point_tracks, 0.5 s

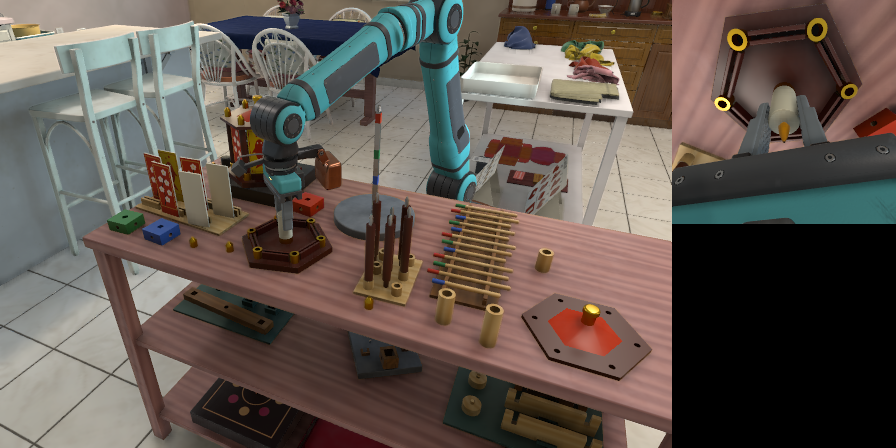R -113 -8 1002, 0 86 51, -42 -46 78, 29. Camera 1336, 0 -86 -51
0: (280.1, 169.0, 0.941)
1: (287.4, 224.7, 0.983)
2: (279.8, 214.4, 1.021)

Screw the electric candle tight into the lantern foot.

0: (279.9, 169.3, 0.941)
1: (275.7, 223.5, 0.988)
2: (291.0, 216.1, 1.016)
